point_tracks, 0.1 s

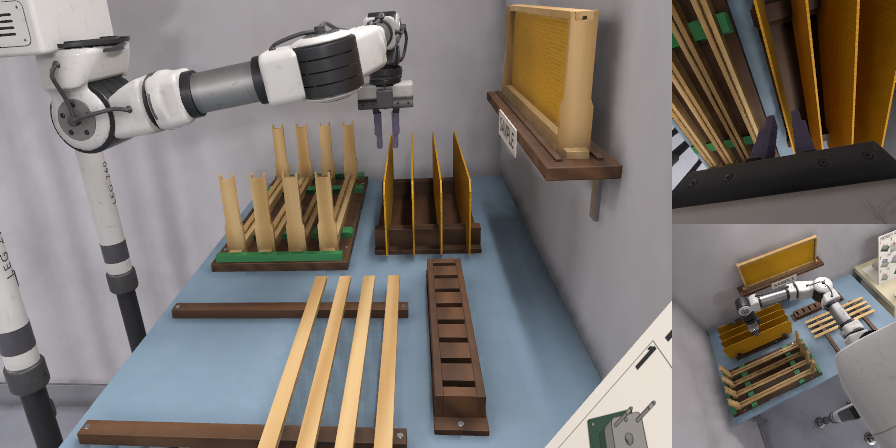R 108 -173 1186, 8 93 36, 99 -3 -14, 21. Base. Camera 458, -7 -93 -36
0: (384.1, 82.4, 1.142)
1: (376.7, 141.2, 1.189)
2: (396.5, 140.3, 1.183)
base: (0.000, 0.000, 0.000)

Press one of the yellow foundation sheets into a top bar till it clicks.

0: (383.7, 82.4, 1.143)
1: (376.5, 141.1, 1.189)
2: (396.2, 140.2, 1.183)
